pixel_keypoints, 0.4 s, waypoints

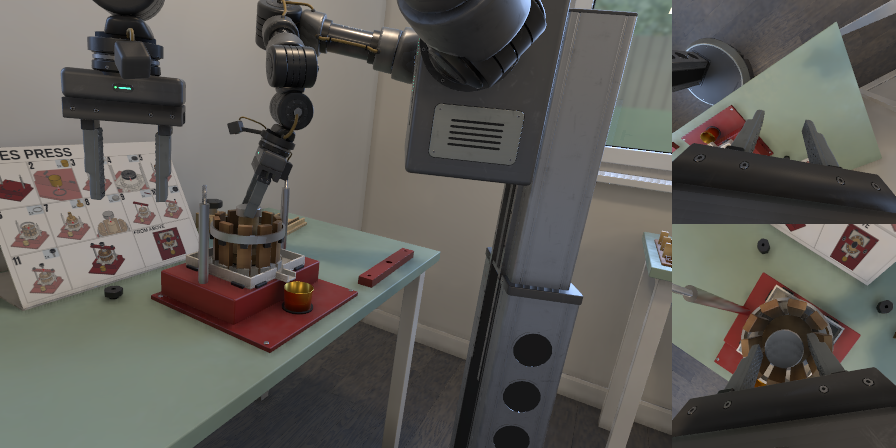R -174 -35 909, -42 89 16, -24 -28 93, 63. L -226 -39 497, -10 96 27, -97 -3 -25, 54. Base. Camera 1174, 9 -96 -27

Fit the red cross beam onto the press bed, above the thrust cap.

R438380496415469496412455496 L292275500 B500500500
